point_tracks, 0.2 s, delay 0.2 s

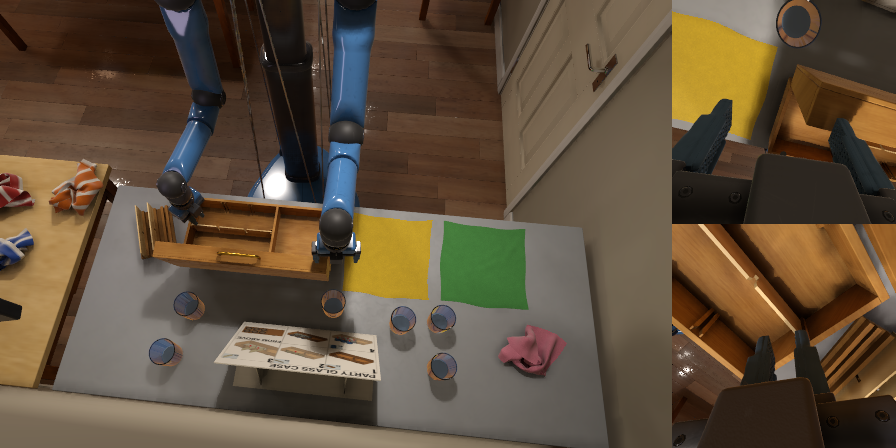R -450 -22 1441, 1 38 92, -56 77 -31, 22. L 1 89 1210, 0 39 92, -100 1 0, 94. Base. Camera 2255, 0 -39 -92
0: (183.2, 200.2, 1.331)
1: (199.7, 211.3, 1.448)
2: (191.1, 221.3, 1.435)
10: (335.3, 240.2, 1.100)
11: (314.1, 256.0, 1.210)
12: (356.3, 255.8, 1.210)
base: (0.000, 0.000, 0.000)

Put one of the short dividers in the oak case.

0: (164.3, 197.8, 1.332)
1: (183.3, 210.0, 1.448)
2: (172.2, 217.8, 1.438)
10: (335.2, 240.2, 1.100)
11: (314.1, 256.0, 1.210)
12: (356.3, 255.7, 1.210)
